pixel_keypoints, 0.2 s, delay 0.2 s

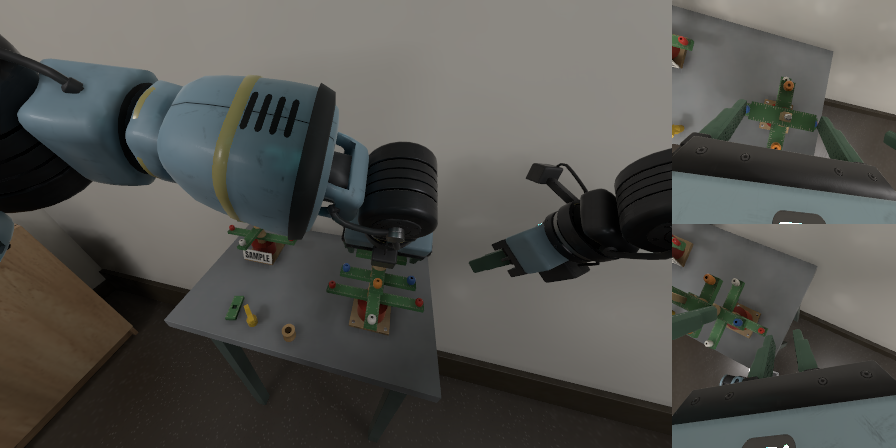R 252 64 376, -20 40 90, 92 -24 31, 26. L 83 49 402, 12 37 92, 97 15 -18, 100. Base. Head 0 38. Camera 1298, 0 -79 -62

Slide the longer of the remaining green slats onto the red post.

R727519500 L548504493577549494510531495
